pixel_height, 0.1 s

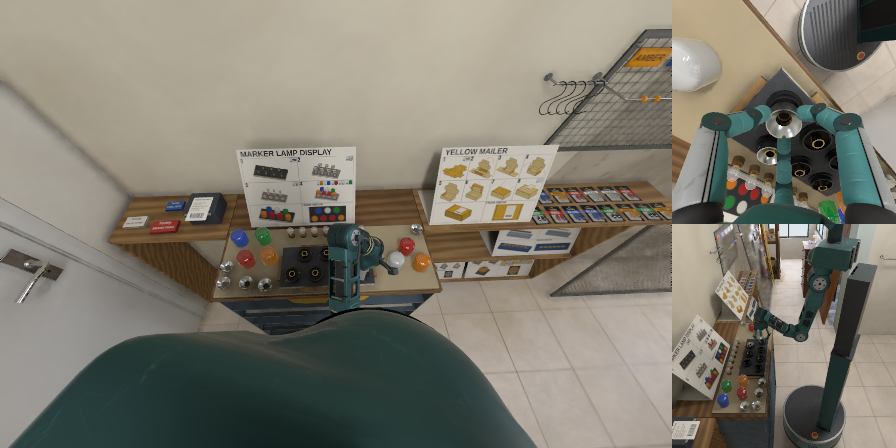R 87 685 299, 0 100 0, -95 0 -30, 37, tips 0 -26 152, 22 13 152, -24 14 152. Base. Head 25 55. Camera 759, 0 82 57, 100 0 0

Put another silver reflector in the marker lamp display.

R362267073500501500485t500514495i482490492m517488492 B500500500 E500500
